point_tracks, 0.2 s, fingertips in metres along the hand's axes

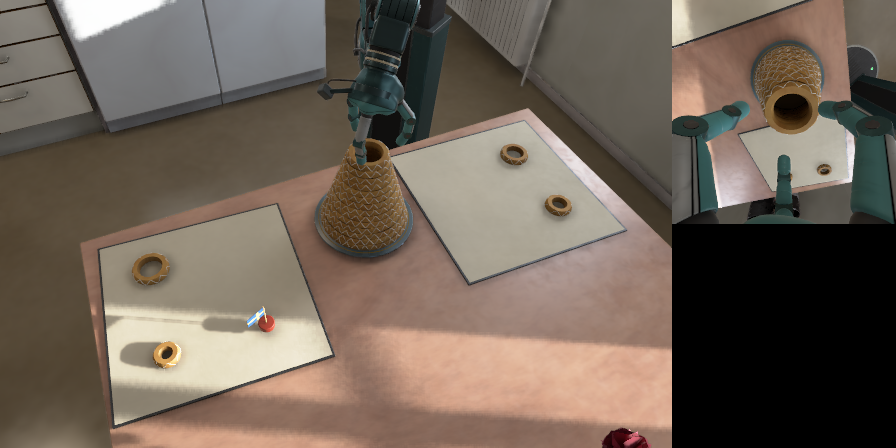R 71 -162 1025, 0 63 78, 43 -70 57, 91, tips 0 -54 152, 46 27 152, -46 27 152. Base. Camera 948, 0 -63 -78
0: (375.6, 87.9, 0.932)
1: (360.3, 157.3, 0.993)
2: (382.8, 122.3, 1.056)
3 thumb: (0.000, -0.054, 0.152)
4 index: (0.046, 0.027, 0.152)
5 middle: (-0.046, 0.027, 0.152)
base: (0.000, 0.000, 0.000)

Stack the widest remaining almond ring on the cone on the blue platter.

0: (382.3, 88.6, 0.914)
1: (367.7, 159.7, 0.976)
2: (387.4, 123.1, 1.040)
4 index: (0.047, 0.027, 0.152)
